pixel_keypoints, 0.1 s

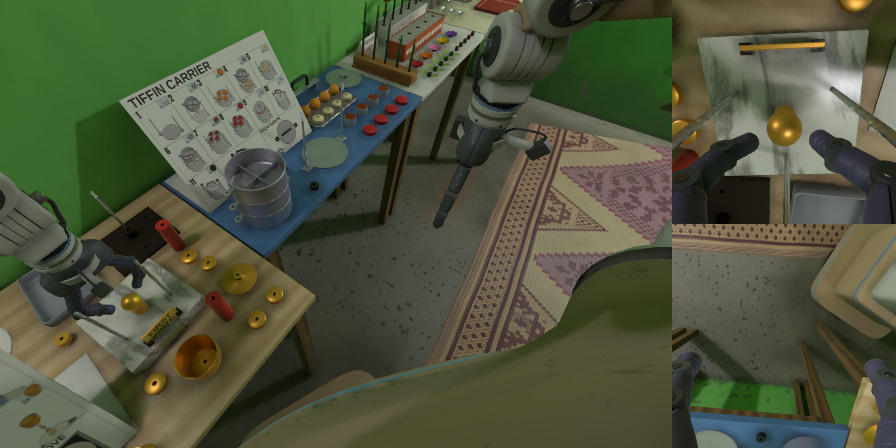R 205 -56 527, -1 59 80, -53 68 -51, 126, tips 0 -74 146, 0 74 147. L -389 129 552, 0 57 82, -52 70 -49, 39, tips 0 28 146, 0 -28 146. Base. Camera 622, 0 -59 -81

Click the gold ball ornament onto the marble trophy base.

R643364500629413500602492501i500500500 L239558496270626494301583499t500500500i500501500 B500500500
